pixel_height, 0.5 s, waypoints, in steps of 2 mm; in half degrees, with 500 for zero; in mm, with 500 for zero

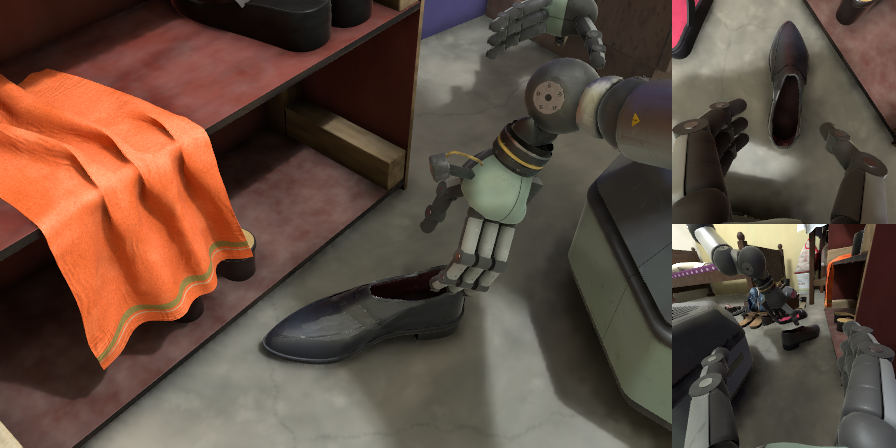R 299 513 883, -47 7 -88, -88 4 47, 126, tips 0 -75 145, 23 74 147, 0 74 147, -23 74 147. L 129 610 574, -44 89 -9, -20 1 98, 84, tips 0 52 145, 23 -50 147, 0 -50 147, -23 -50 147. Camera 750, 0 70 71, 100 0 0

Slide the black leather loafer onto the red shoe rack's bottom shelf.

R544047119 L421287037500500500493t500495500i500503500m500503500r500503500
